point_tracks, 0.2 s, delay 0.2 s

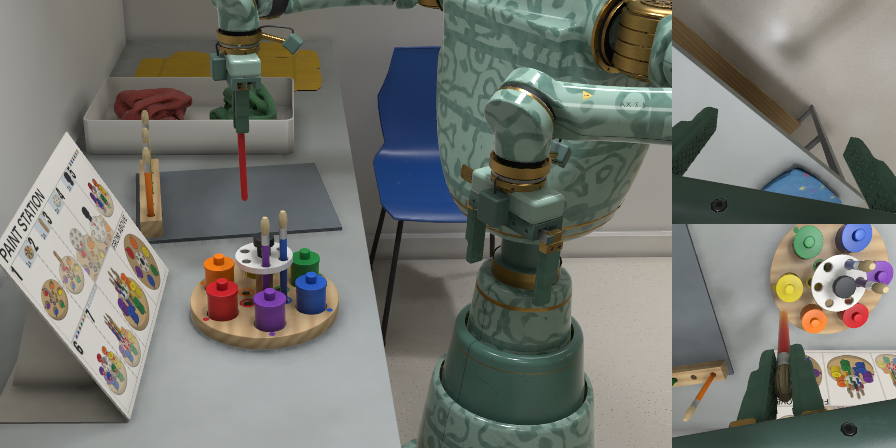R -152 -162 1543, -2 89 45, 25 44 -86, 12. L 207 59 1163, -2 90 44, 54 39 -75, 110. Base. Camera 843, 1 -89 -45
0: (238.6, 49.1, 1.489)
1: (238.5, 118.6, 1.557)
2: (241.9, 125.5, 1.529)
10: (516.8, 181.0, 1.110)
11: (543.8, 295.6, 1.115)
12: (471.6, 249.9, 1.212)
base: (0.000, 0.000, 0.000)

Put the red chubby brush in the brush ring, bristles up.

0: (242.7, 68.3, 1.402)
1: (242.6, 142.6, 1.464)
2: (245.1, 147.5, 1.447)
10: (517.0, 181.0, 1.110)
11: (543.9, 295.6, 1.115)
12: (471.6, 249.7, 1.212)
